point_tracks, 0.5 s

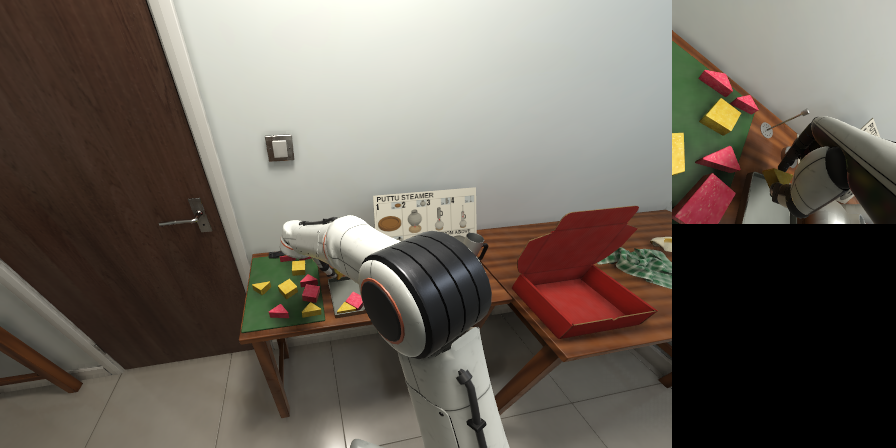R -5 159 866, 33 78 53, 18 -61 77, 9, tips 21 45 176, 22 86 178, 10 64 90, -15 61 80, -31 59 72. Camera 1522, 0 -81 -59
0: (321.3, 243.2, 0.802)
1: (332.9, 271.2, 0.855)
2: (334.4, 265.1, 0.878)
3: (0.021, 0.045, 0.176)
4: (0.022, 0.086, 0.178)
5: (0.010, 0.064, 0.090)
6: (-0.015, 0.061, 0.080)
7: (-0.031, 0.059, 0.072)

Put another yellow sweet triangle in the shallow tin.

0: (321.9, 244.0, 0.804)
1: (334.0, 271.1, 0.859)
2: (335.2, 266.9, 0.874)
3: (0.022, 0.054, 0.174)
4: (0.023, 0.076, 0.175)
5: (0.009, 0.063, 0.090)
6: (-0.015, 0.062, 0.079)
